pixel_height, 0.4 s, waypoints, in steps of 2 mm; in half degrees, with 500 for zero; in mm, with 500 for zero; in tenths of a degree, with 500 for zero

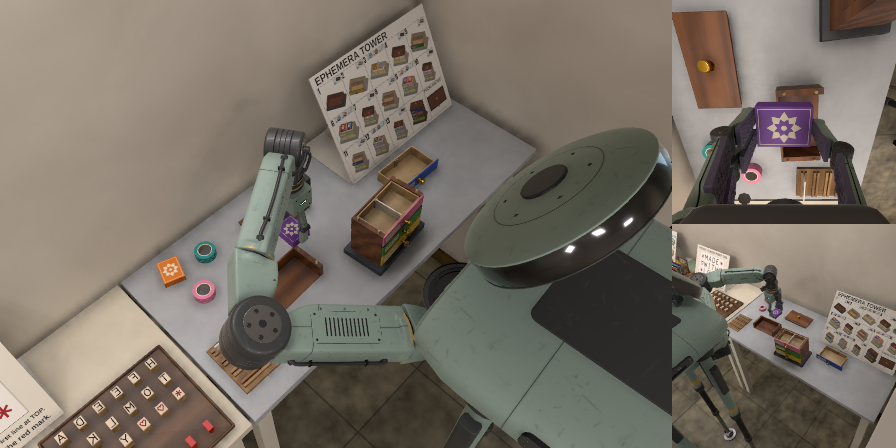R -93 1057 773, -1 100 0, 71 1 -71, 61. Base. Camera 2005, 0 81 59, 100 0 0

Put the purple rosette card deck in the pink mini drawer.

R362202495500490499496 B500500500
